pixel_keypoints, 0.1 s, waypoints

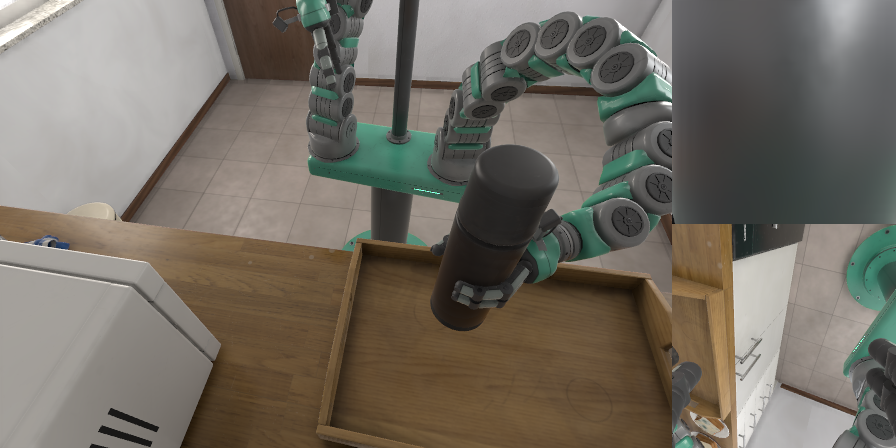R -8 -312 747, 29 82 50, 2 -52 85, 121, tips 0 -69 146, 12 68 147, -12 69 147. L 164 66 504, -96 25 -11, -26 -74 62, 52, tips 0 39 143, 12 -30 145, -12 -31 145. Camera 663, -7 -62 -78

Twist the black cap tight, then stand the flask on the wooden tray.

R477180498494285495496268502t500500500i500500500m500500500 L703601514619613503640666521t500469493i500521496m500521495
